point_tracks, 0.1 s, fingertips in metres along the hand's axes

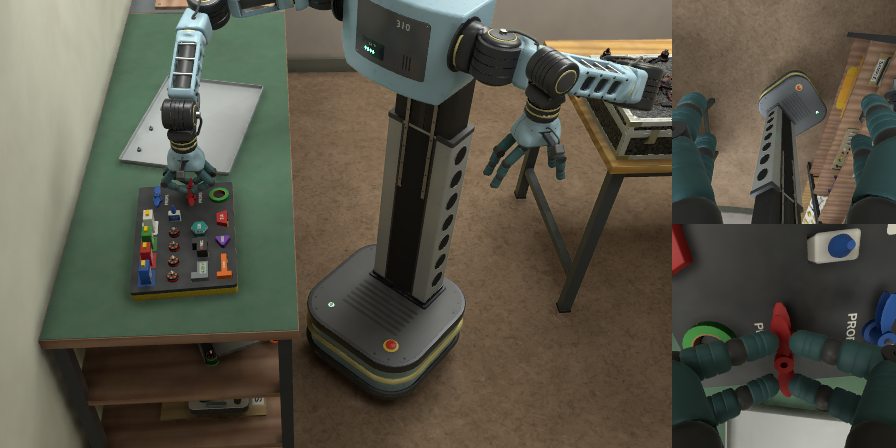R -345 -78 1711, -3 73 69, -100 0 -5, 6, tips 19 -11 109, 19 11 109, -19 11 109, -19 -11 109. L 361 -100 1374, -3 72 70, -98 13 -17, 112, tips 19 66 131, 19 -66 131, -19 -66 131, -19 66 131. Base. Camera 2046, 3 -72 -70
0: (184.0, 150.2, 1.629)
1: (195.3, 190.2, 1.712)
2: (184.4, 190.3, 1.711)
3 thumb: (0.019, -0.011, 0.109)
4 index: (0.019, 0.011, 0.109)
5 middle: (-0.019, 0.011, 0.109)
6 ring: (-0.019, -0.011, 0.109)
10: (538.0, 119.4, 1.290)
11: (491.5, 174.7, 1.363)
12: (555.7, 166.8, 1.385)
13 thumb: (0.019, 0.066, 0.131)
14 index: (0.019, -0.066, 0.131)
15 middle: (-0.019, -0.066, 0.131)
16 ring: (-0.019, 0.066, 0.131)
base: (0.000, 0.000, 0.000)

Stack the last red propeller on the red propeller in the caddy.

0: (184.1, 152.2, 1.634)
1: (195.1, 192.2, 1.717)
2: (184.7, 192.2, 1.716)
3 thumb: (0.019, -0.010, 0.108)
4 index: (0.019, 0.011, 0.108)
5 middle: (-0.019, 0.010, 0.108)
6 ring: (-0.019, -0.010, 0.108)
10: (537.9, 119.3, 1.291)
11: (491.4, 174.6, 1.363)
12: (555.7, 166.7, 1.385)
